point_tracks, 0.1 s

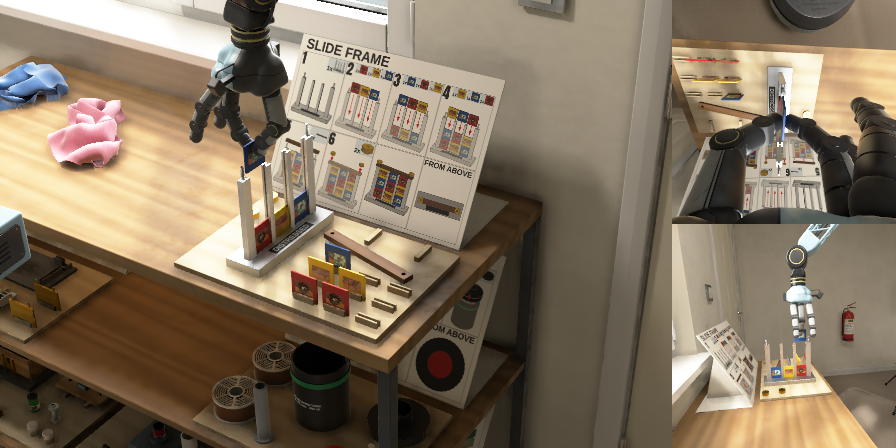R -133 -133 1806, -2 83 56, -82 -33 46, 0, tips 0 -12 175, 30 95 176, 0 9 178, -30 94 176. Camera 1075, -3 -85 -53
0: (250.6, 73.4, 1.739)
1: (257.5, 142.5, 1.801)
2: (247.7, 138.9, 1.811)
3: (0.000, -0.012, 0.175)
4: (0.030, 0.095, 0.176)
5: (0.000, 0.009, 0.178)
6: (-0.030, 0.094, 0.176)

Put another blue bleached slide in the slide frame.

0: (251.2, 80.3, 1.744)
1: (258.0, 148.9, 1.807)
2: (248.3, 145.3, 1.816)
3: (0.000, -0.004, 0.172)
5: (0.000, -0.006, 0.171)
